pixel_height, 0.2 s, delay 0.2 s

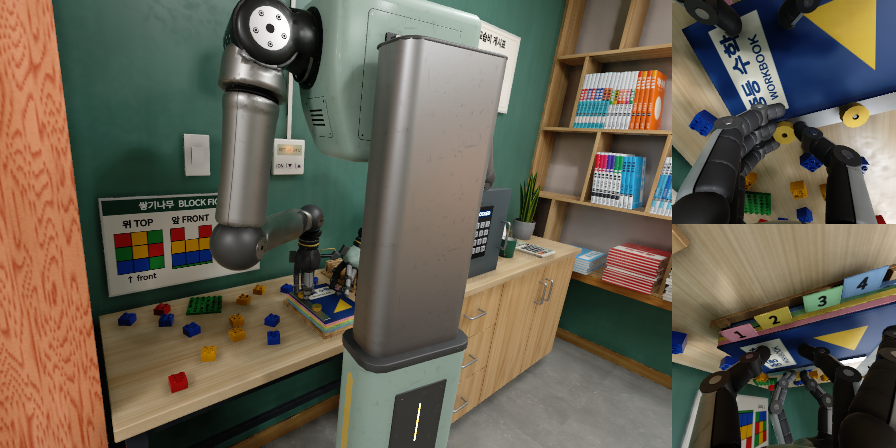R 33 476 1000, -47 85 -24, 39 -4 -92, 31, tips 0 -25 145, 23 103 129, 0 24 147, -23 103 129. L -61 469 945, -2 100 5, 24 6 -97, 17, tips 0 19 145, 23 -8 145, 0 -15 146, -23 -10 145. Base. Camera 534, 2 26 97, 100 -7 0

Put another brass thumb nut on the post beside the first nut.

R335288055499500499501t500498501i500500500m500500500 L303291064501604499485t500490496i500499500m500509497r500500500 B500500500
